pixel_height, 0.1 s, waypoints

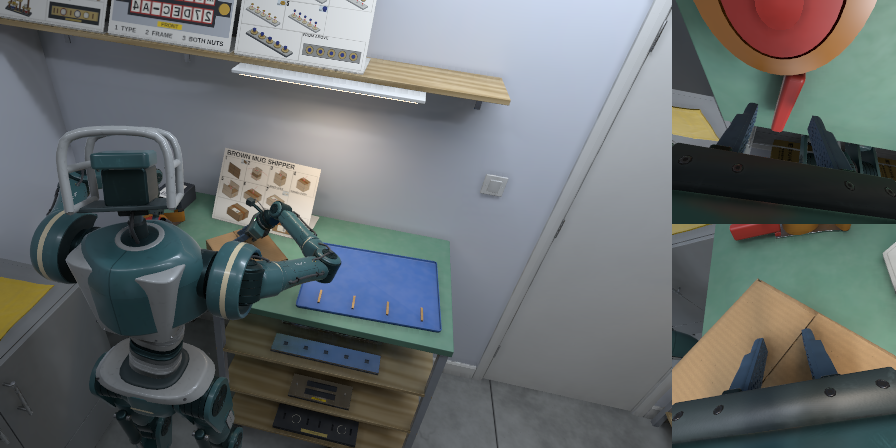R -257 985 1217, -72 68 10, 13 0 99, 42. L -616 1025 1260, -11 88 -47, 97 0 -22, 60. Base. Camera 1104, 6 59 81, 100 -10 0

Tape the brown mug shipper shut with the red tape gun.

R239238110499499498500 L145237044500500500500 B500500500
